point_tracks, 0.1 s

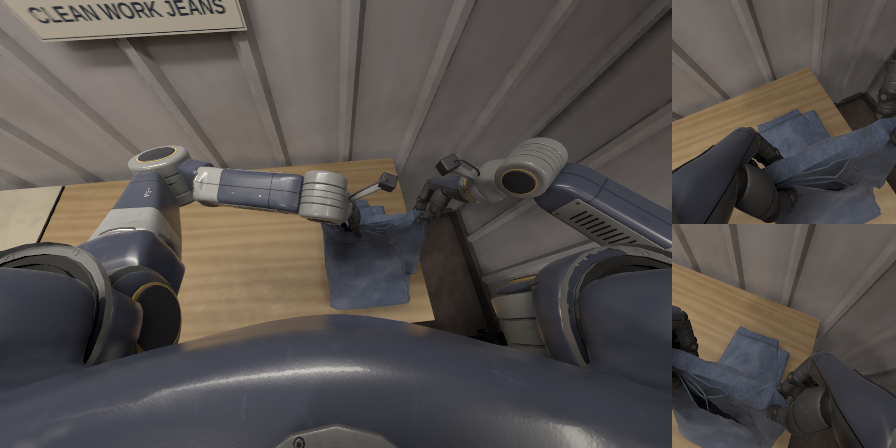R 202 -20 541, -29 69 66, -4 -70 71, 4, tips 19 33 126, 22 53 126, 4 52 127, -13 47 122, -28 49 110. L 53 10 553, 35 64 68, 13 69 -71, 11, tips 13 -28 124, 21 -54 127, 4 -54 127, -12 -48 122, -28 -88 109. Base. Head 0 66. Camera 1672, 0 -41 -91
0: (450.2, 173.1, 0.462)
1: (420.4, 218.2, 0.533)
2: (417.2, 211.4, 0.550)
3: (0.019, 0.033, 0.126)
4: (0.022, 0.053, 0.126)
5: (0.004, 0.052, 0.127)
6: (-0.013, 0.047, 0.122)
7: (-0.028, 0.049, 0.110)
10: (340.1, 191.4, 0.471)
11: (357.9, 231.6, 0.542)
12: (355.4, 222.8, 0.564)
13: (0.013, -0.028, 0.124)
14: (0.021, -0.054, 0.127)
15: (0.004, -0.054, 0.127)
16: (-0.012, -0.048, 0.122)
17: (-0.028, -0.088, 0.109)
base: (0.000, 0.000, 0.000)
head: (0.002, 1.150)

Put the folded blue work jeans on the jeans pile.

0: (452.1, 176.0, 0.459)
1: (421.6, 220.4, 0.531)
2: (418.9, 214.8, 0.545)
3: (0.017, 0.058, 0.117)
4: (0.020, 0.039, 0.121)
5: (0.004, 0.045, 0.122)
7: (-0.028, 0.050, 0.110)
10: (340.8, 193.7, 0.467)
11: (358.1, 232.4, 0.542)
12: (356.4, 226.5, 0.556)
13: (0.016, -0.046, 0.119)
14: (0.020, -0.041, 0.122)
15: (0.005, -0.046, 0.123)
17: (-0.027, -0.088, 0.109)
base: (0.007, 0.001, 0.000)
